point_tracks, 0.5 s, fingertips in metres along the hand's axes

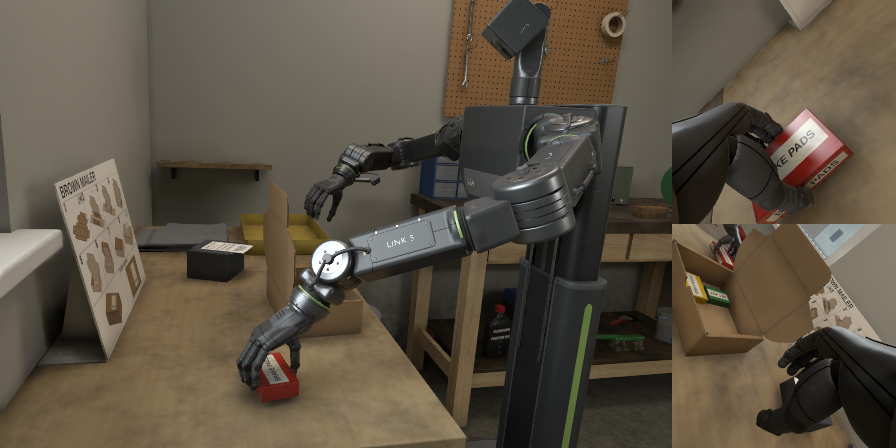R -34 -20 1280, -30 95 8, -56 -11 -82, 49, tips 12 9 104, 18 70 106, 3 70 105, -11 70 102, -23 72 92. L -101 234 767, -5 98 21, 95 -2 32, 53, tips 13 -6 104, 18 -72 105, 3 -72 105, -10 -71 103, -23 -69 91. Base. Camera 1221, 5 -98 -21
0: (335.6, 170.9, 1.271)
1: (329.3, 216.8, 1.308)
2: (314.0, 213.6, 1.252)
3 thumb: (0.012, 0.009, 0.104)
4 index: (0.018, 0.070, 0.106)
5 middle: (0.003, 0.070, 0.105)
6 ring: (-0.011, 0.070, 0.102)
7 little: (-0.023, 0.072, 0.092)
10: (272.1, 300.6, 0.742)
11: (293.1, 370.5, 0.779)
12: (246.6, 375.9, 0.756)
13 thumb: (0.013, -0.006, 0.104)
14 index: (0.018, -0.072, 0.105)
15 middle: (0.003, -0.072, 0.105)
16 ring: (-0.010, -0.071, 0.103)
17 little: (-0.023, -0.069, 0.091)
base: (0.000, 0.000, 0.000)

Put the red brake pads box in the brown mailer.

0: (335.9, 170.9, 1.271)
1: (329.5, 216.7, 1.308)
2: (314.2, 213.4, 1.252)
3 thumb: (0.013, 0.009, 0.104)
4 index: (0.018, 0.070, 0.105)
5 middle: (0.004, 0.069, 0.105)
6 ring: (-0.010, 0.070, 0.102)
7 little: (-0.023, 0.071, 0.092)
10: (273.1, 274.7, 0.733)
11: (289.8, 347.2, 0.767)
12: (252.0, 350.9, 0.749)
13 thumb: (0.013, -0.019, 0.103)
14 index: (0.018, -0.066, 0.105)
15 middle: (0.003, -0.068, 0.105)
16 ring: (-0.010, -0.069, 0.102)
17 little: (-0.023, -0.068, 0.092)
